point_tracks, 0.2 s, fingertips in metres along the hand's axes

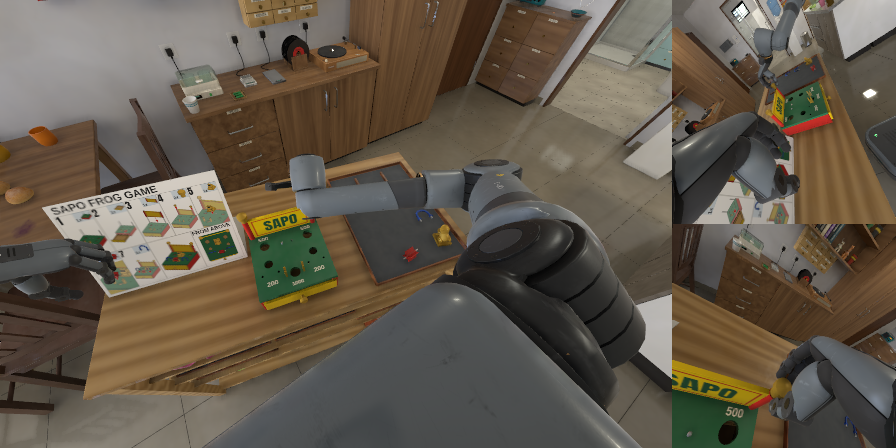R -82 -79 729, 0 58 81, -4 -81 58, 28, tips 17 22 124, 25 67 125, 6 66 125, -13 42 57. L -469 115 459, 1 60 80, -73 56 -40, 35, tips 17 -21 123, 26 -72 125, 6 -73 124, -15 -73 121. Base. Head -33 54. Camera 1597, 0 -59 -81
0: (303.9, 166.2, 0.632)
1: (307.8, 202.9, 0.715)
2: (308.1, 191.1, 0.743)
3 thumb: (0.017, 0.022, 0.124)
4 index: (0.025, 0.067, 0.125)
5 middle: (0.006, 0.066, 0.125)
6 ring: (-0.013, 0.042, 0.057)
10: (23.0, 251.9, 0.363)
11: (72.6, 292.9, 0.448)
12: (105.3, 274.1, 0.470)
13 thumb: (0.017, -0.021, 0.123)
14 index: (0.026, -0.072, 0.125)
15 middle: (0.006, -0.073, 0.124)
16 ring: (-0.015, -0.073, 0.121)
base: (0.000, 0.000, 0.000)
head: (-0.579, 0.945)

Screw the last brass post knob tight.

0: (303.5, 165.9, 0.631)
1: (311.5, 202.7, 0.714)
2: (303.9, 191.0, 0.742)
3 thumb: (0.017, 0.021, 0.124)
4 index: (0.026, 0.071, 0.125)
5 middle: (0.006, 0.071, 0.125)
6 ring: (-0.013, 0.041, 0.062)
10: (22.9, 251.8, 0.363)
11: (72.4, 292.9, 0.448)
12: (105.2, 274.1, 0.470)
16 ring: (-0.015, -0.072, 0.121)
head: (-0.578, 0.945)
